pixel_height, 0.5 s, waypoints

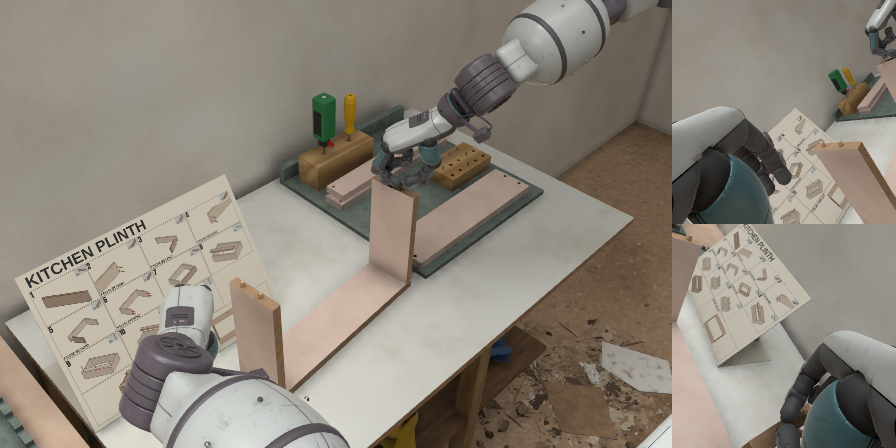R 127 827 1126, -7 100 4, -99 -7 10, 0, tips 24 45 132, 28 70 134, 9 55 79. L -188 778 682, -6 92 39, 15 39 -91, 50, tips 21 -23 153, 30 -94 154, 6 -93 155. Base. Camera 1078, 0 63 77, 100 0 0

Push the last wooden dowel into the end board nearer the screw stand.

R398176270500500500505t500495501i499507501m500499513 L199343300500500500501t500500500i500500500 B500500500
